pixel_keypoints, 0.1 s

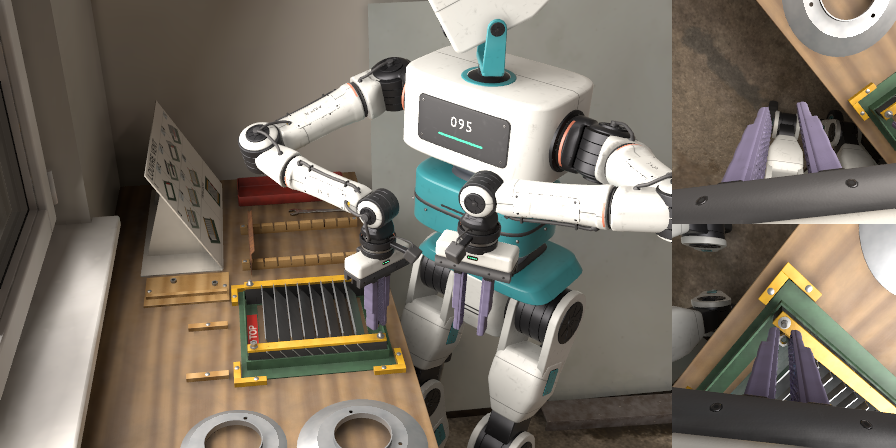R 81 192 1701, 1 86 52, -77 34 -54, 12. L 233 173 1477, 1 85 53, -90 -22 37, 31. Base. Camera 1135, -1 -85 -52

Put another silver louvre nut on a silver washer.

R542570498545641497537646500 L638562500 B500500500
